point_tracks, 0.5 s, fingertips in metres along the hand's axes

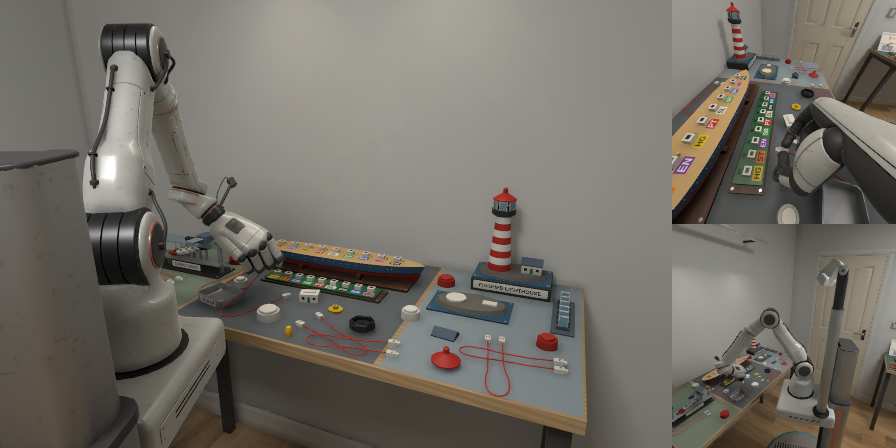R -176 116 1260, 32 74 59, 76 17 -63, 0, tips 24 52 154, 26 81 157, 9 63 94, -14 60 84, -30 58 76. Base. Camera 534, -2 -96 -29
0: (250.4, 234.0, 1.189)
1: (267.2, 265.5, 1.266)
2: (272.2, 267.2, 1.254)
3 thumb: (0.024, 0.052, 0.154)
4 index: (0.026, 0.081, 0.157)
5 middle: (0.009, 0.063, 0.094)
6 ring: (-0.014, 0.060, 0.084)
7 little: (-0.030, 0.058, 0.076)
base: (0.000, 0.000, 0.000)

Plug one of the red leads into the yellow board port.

0: (254.3, 225.1, 1.267)
1: (277.8, 255.6, 1.329)
2: (279.8, 257.9, 1.312)
3 thumb: (0.026, 0.057, 0.152)
4 index: (0.027, 0.075, 0.154)
5 middle: (0.009, 0.063, 0.091)
6 ring: (-0.014, 0.060, 0.080)
7 little: (-0.030, 0.059, 0.074)
